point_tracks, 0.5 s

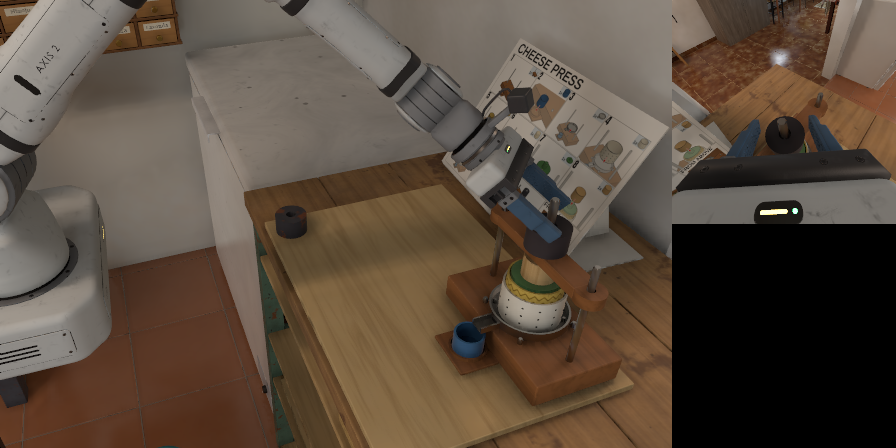R 284 -11 803, 74 67 7, -42 54 -73, 68. Camera 694, -1 -81 -58
0: (486.1, 152.2, 0.795)
1: (558.6, 196.9, 0.835)
2: (547.4, 233.1, 0.771)

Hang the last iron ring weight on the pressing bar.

0: (448.6, 107.3, 0.840)
1: (514.8, 154.1, 0.888)
2: (500.4, 186.8, 0.820)
